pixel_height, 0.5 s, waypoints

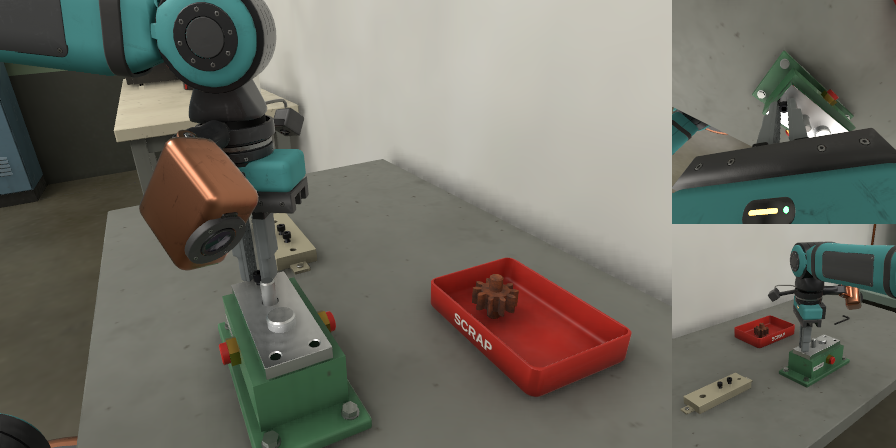R -96 231 409, 0 100 0, 97 0 -26, 12. Camera 323, -3 42 91, 100 7 0

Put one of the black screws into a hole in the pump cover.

R257267092500627501488
